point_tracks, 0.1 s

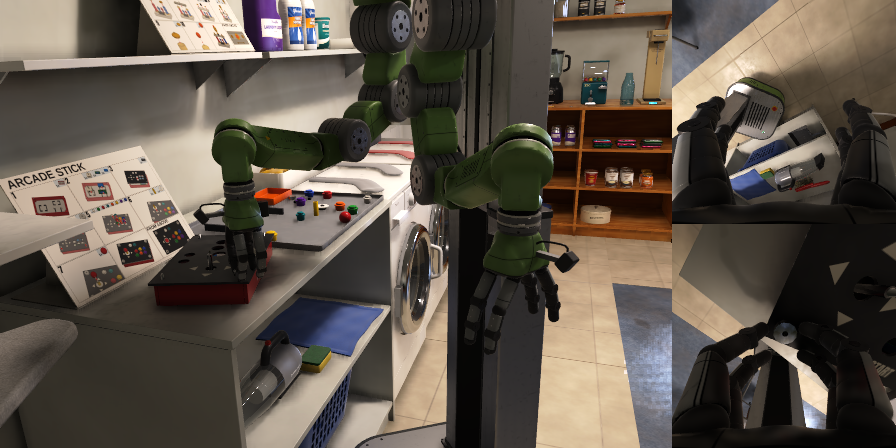R -178 90 1121, 5 95 30, -41 -25 88, 32, tips 19 -24 146, 18 24 147, -18 23 146, -18 -23 146. L 266 151 839, 5 95 29, -81 21 -55, 126, tips 18 74 147, 18 -74 147, -18 -74 147, -18 74 147. Base. Camera 477, -5 -96 -29
0: (240.6, 210.5, 1.086)
1: (250.0, 272.3, 1.098)
2: (242.9, 263.9, 1.144)
3: (0.019, -0.024, 0.146)
4: (0.018, 0.024, 0.147)
5: (-0.018, 0.023, 0.146)
6: (-0.018, -0.023, 0.146)
10: (516.1, 248.0, 0.804)
11: (479.7, 339.0, 0.799)
12: (542.0, 309.1, 0.879)
13: (0.018, 0.074, 0.147)
14: (0.018, -0.074, 0.147)
15: (-0.018, -0.074, 0.147)
16: (-0.018, 0.074, 0.147)
base: (0.000, 0.000, 0.000)

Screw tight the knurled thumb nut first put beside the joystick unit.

0: (239.9, 209.8, 1.090)
1: (253.0, 270.4, 1.107)
2: (238.7, 263.8, 1.145)
4: (0.018, 0.025, 0.147)
5: (-0.018, 0.023, 0.147)
6: (-0.018, -0.023, 0.147)
10: (516.0, 248.1, 0.804)
11: (479.7, 339.1, 0.799)
12: (542.0, 309.2, 0.879)
